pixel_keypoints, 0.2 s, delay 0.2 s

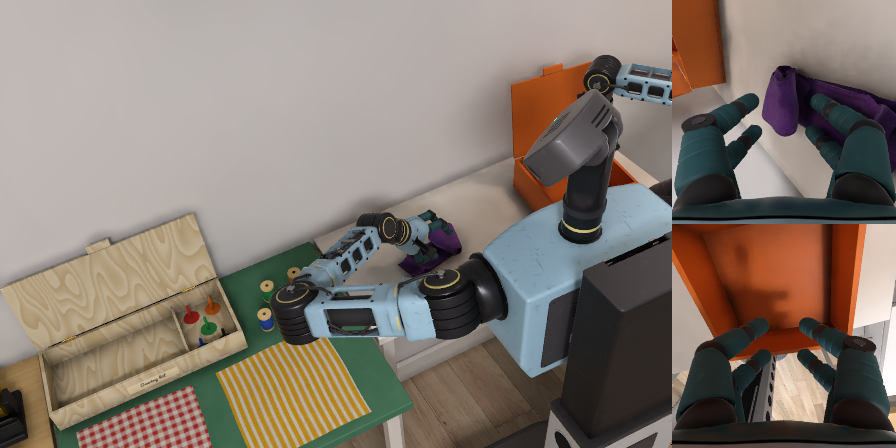R 590 -155 1634, 12 72 68, 98 -18 2, 28, tips 19 -22 131, 19 22 131, -19 22 131, -19 -22 131. L 233 36 1650, 67 13 74, -45 85 26, 49, tips 19 33 131, 19 -32 131, -19 -32 131, -19 32 131. Base. Camera 2042, -12 -71 -69

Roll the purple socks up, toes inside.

R757336500739402500761397500t500500500i500500499m500500500r500500500 L584463486589515484611491495t500499500i500499500m500499500r500501500 B500500500
